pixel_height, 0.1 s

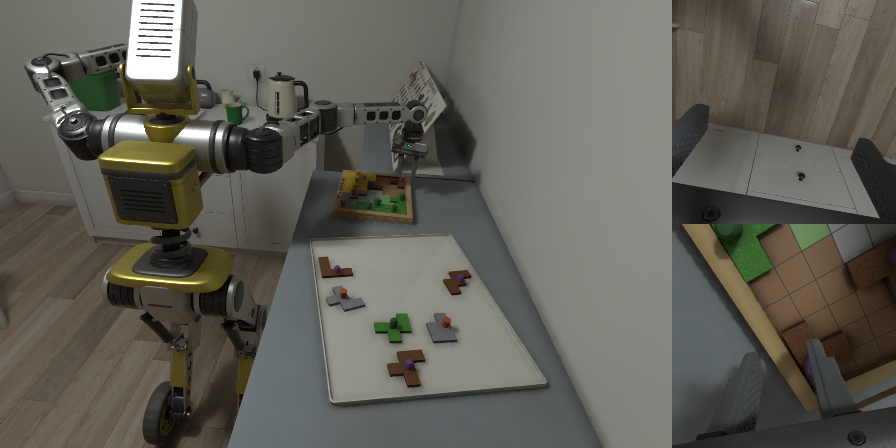R 263 569 1220, 0 100 0, -92 0 40, 34. L -593 450 1362, 0 100 0, -100 0 9, 110. Base. Camera 644, 2 54 84, 100 -4 0

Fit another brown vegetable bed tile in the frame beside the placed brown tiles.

R411180075500517500500 L157113195 B500500500
